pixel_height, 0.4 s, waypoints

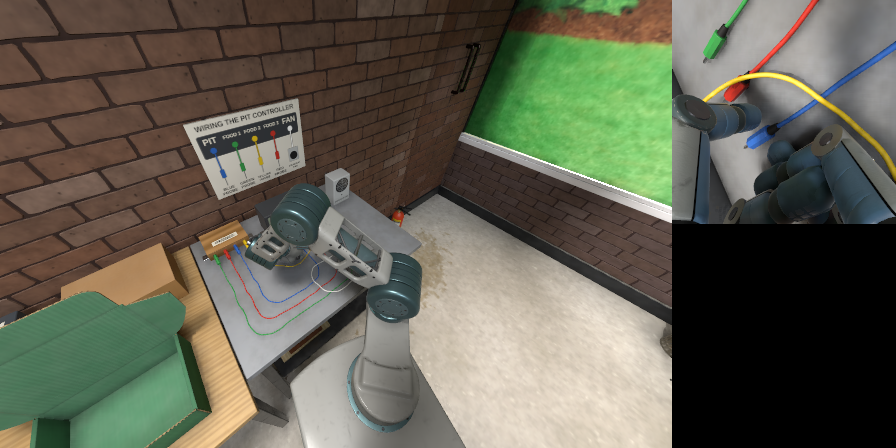R -161 734 573, 14 79 60, -67 52 -53, 15, tips 0 -39 158, -16 0 125, 0 -5 145, 23 0 96. Base. Camera 738, 0 72 70, 100 0 0

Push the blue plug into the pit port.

R297248002500500500495t500504502i497500497m500497498r501500503 B500500500
